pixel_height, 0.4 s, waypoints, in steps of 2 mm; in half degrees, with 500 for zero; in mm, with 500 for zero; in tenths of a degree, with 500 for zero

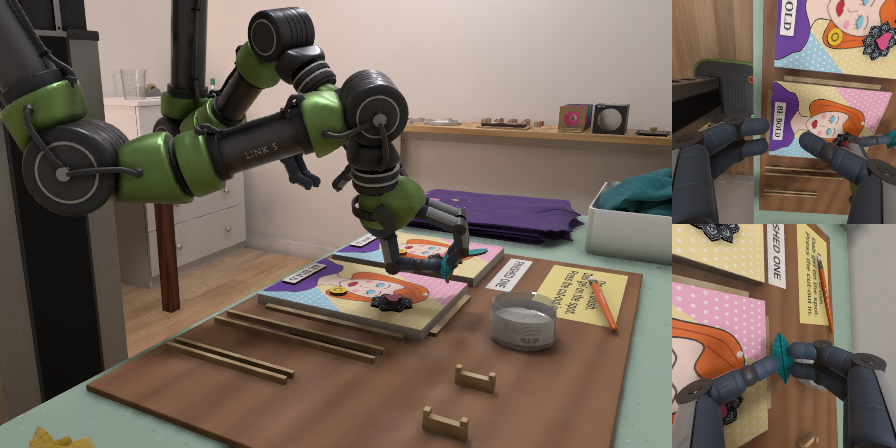R 147 250 736, 69 72 5, 69 -64 -33, 10, tips 0 -14 128, 12 14 132, -12 13 132. L -17 176 871, 0 100 0, 87 0 -49, 29, tips 0 23 129, 12 -22 130, -12 -22 130. Base. Camera 1101, 0 25 97, 100 0 0

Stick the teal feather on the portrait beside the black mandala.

R445268422515522529490t500510494i500491495m500493497 L324189463500500500500t500500500i500500500m500500500 B500500500
